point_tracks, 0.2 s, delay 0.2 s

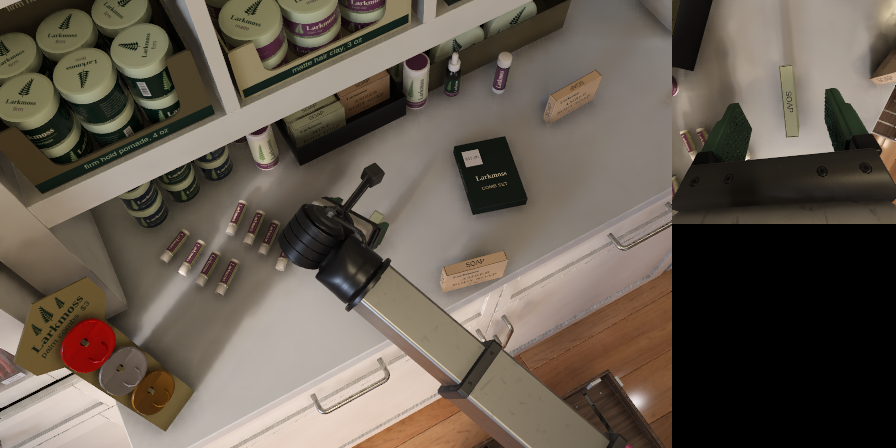R 33 -4 1106, 37 -12 92, 84 46 -28, 76. Camera 2041, -8 -44 -89
0: (327.5, 229.8, 0.995)
1: (330.5, 206.8, 1.119)
2: (381.3, 234.5, 1.093)

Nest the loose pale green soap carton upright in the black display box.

0: (328.7, 222.4, 1.000)
1: (333.7, 201.8, 1.125)
2: (383.4, 230.0, 1.096)
